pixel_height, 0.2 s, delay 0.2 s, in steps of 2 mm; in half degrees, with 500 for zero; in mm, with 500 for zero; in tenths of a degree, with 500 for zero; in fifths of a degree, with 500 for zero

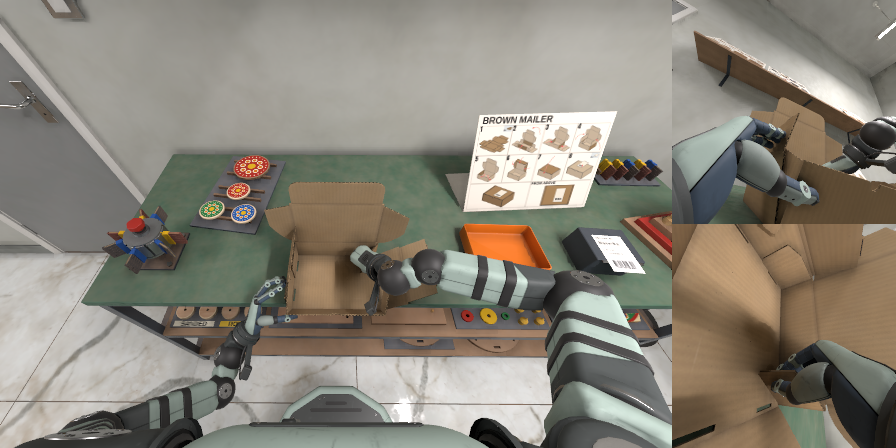R 80 644 357, 22 92 33, -72 -8 69, 0, tips 10 35 103, 17 43 105, 4 45 105, -10 47 102. L -114 599 239, 95 -9 31, 27 76 -59, 77, tips 12 6 104, 17 -83 106, 4 -84 105, -11 -85 102. Base. Head 0 52. Camera 1470, 0 79 62, 100 0 0

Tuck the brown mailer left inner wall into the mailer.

R364267406498499499500t508532481i499482490m500491496r500496499 L292297436495511537501t500499501i501498497m500500500r501500500 B500500500 E500499
